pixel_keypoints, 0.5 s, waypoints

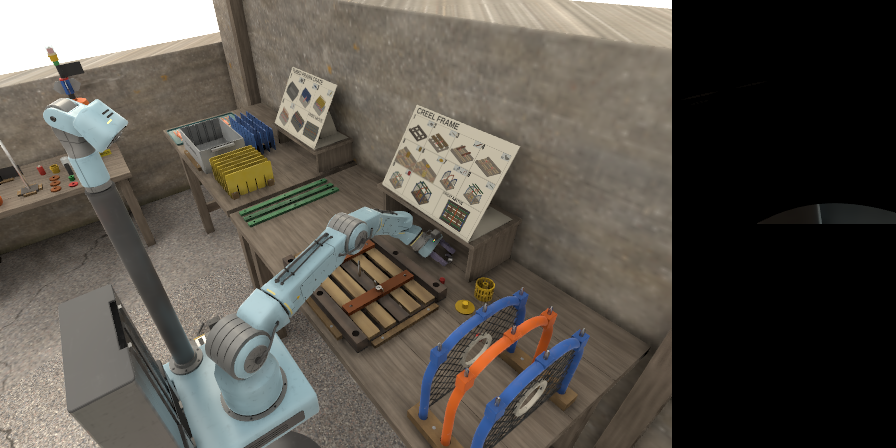R 363 126 1354, 75 65 -12, 56 -53 63, 61. Base. Camera 950, -8 -80 -60

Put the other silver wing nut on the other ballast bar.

R579520500602563505609546496
